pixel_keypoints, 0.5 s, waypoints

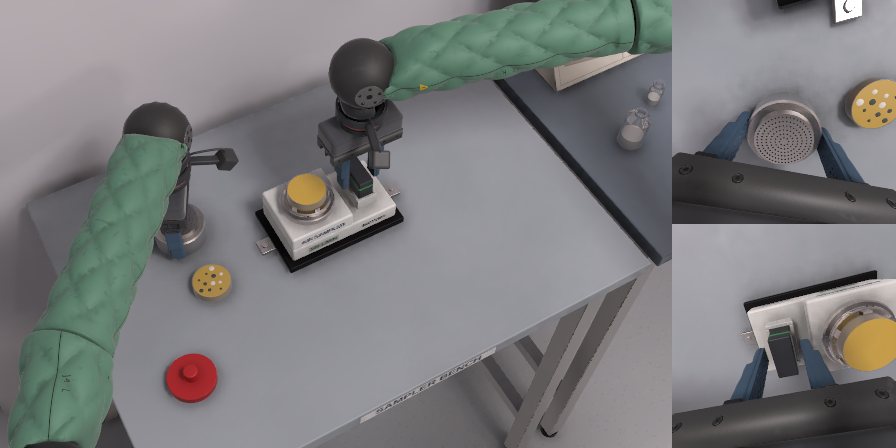R 33 -75 1323, -1 56 83, -87 40 -28, 40. L -233 4 1342, -1 57 82, 5 82 -57, 77. Camera 1135, 1 -56 -83

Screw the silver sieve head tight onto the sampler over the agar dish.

R551341439564414444526438443 L334419490345530493346458489
